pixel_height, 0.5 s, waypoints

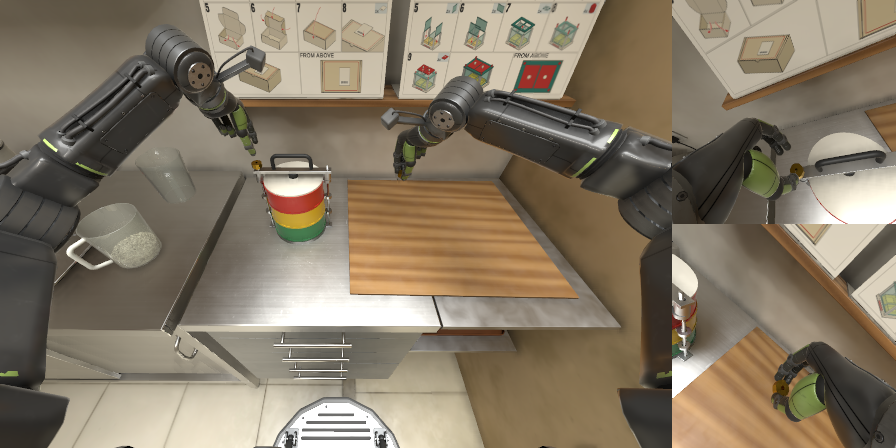R 170 335 510, 0 100 0, -10 0 99, 17, tips 15 29 124, 23 59 125, 6 62 125, -10 43 56, -22 41 51. L -201 266 518, 18 98 6, 28 1 -96, 35, tips 15 -22 125, 24 -72 125, 7 -72 125, -10 -40 66, -21 -39 60. Base. Head 0 46. Camera 540, 0 72 69, 100 0 0

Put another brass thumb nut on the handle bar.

R348151256500485501486t501513497i499494498m500492497r500500500l501499501 L250144275500500500499t500500500i499500500m500501500r500500500l499500500 B500500500
